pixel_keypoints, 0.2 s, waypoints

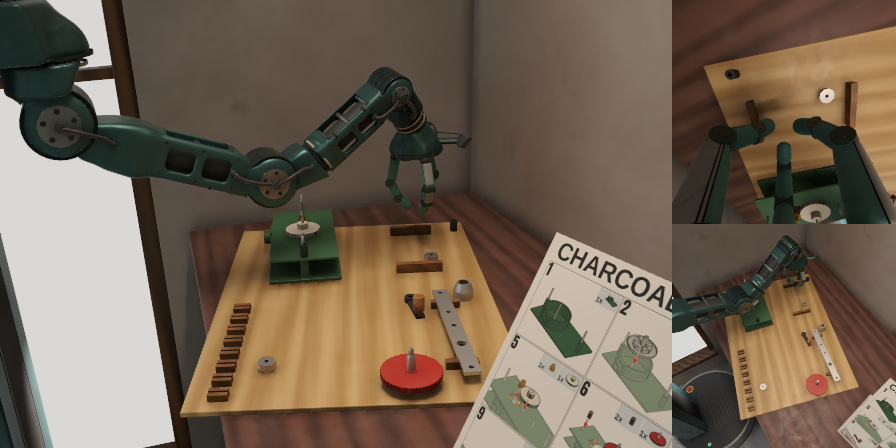R 160 -42 1354, 8 94 34, -66 31 -69, 26, tips 0 -21 153, 18 11 153, -18 11 152. Base. Camera 562, -5 -93 -37

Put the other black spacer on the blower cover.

R585383516597464516587475520t500500500i500500500m500500500
